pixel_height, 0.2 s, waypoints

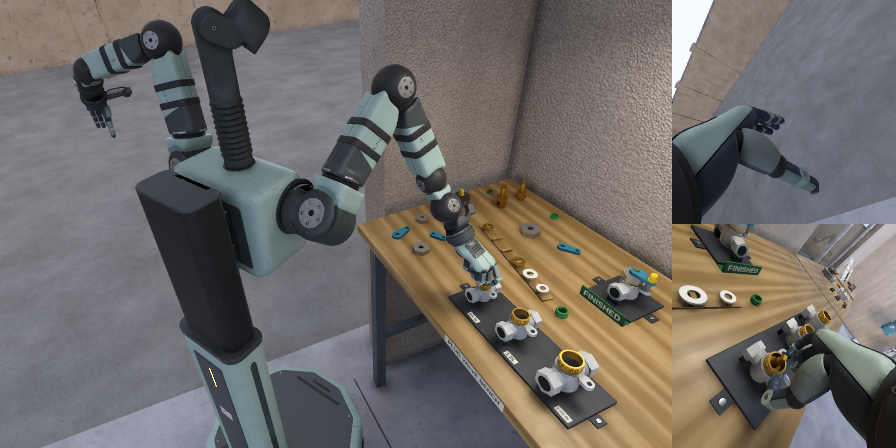R 296 735 769, 9 99 6, 60 0 -80, 21, tips 14 16 90, 14 63 91, 6 36 62, -8 34 55. L -718 491 1242, -2 100 2, 56 2 -83, 81, tips 13 10 103, 18 -89 104, 3 -89 105, -11 -90 102. Base. Camera 810, -4 58 81, 100 7 0

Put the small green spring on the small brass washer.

R479278074500500500501t500500501i499500500m500500500r500500500 L109128319 B500500500
